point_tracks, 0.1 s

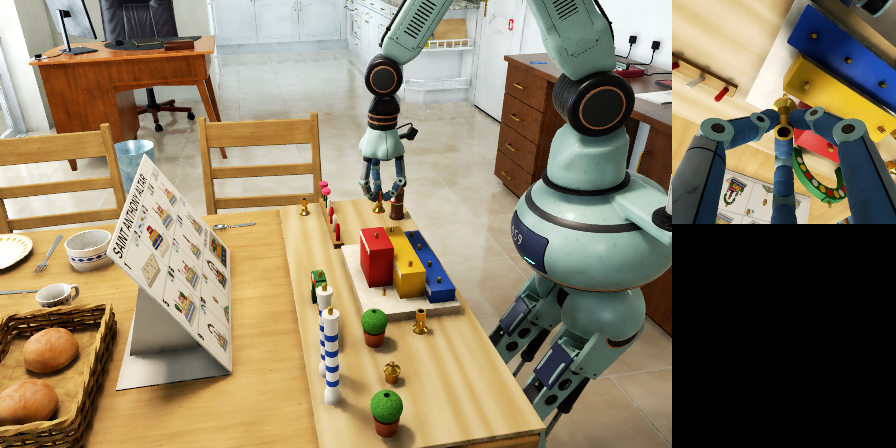R 94 -65 1155, 0 88 47, 17 46 -87, 12, tips 0 -13 146, 12 7 146, -13 7 146. Base. Camera 663, -2 -88 -47
0: (380.8, 139.0, 1.099)
1: (376.8, 189.5, 1.169)
2: (380.5, 195.7, 1.141)
3: (0.000, -0.013, 0.146)
4: (0.012, 0.007, 0.146)
5: (-0.013, 0.007, 0.146)
base: (0.000, 0.000, 0.000)

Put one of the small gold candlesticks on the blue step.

0: (399.2, 133.4, 1.075)
1: (394.7, 186.4, 1.140)
2: (398.6, 190.1, 1.123)
3: (0.000, -0.006, 0.142)
4: (0.002, 0.001, 0.141)
5: (-0.002, 0.001, 0.140)
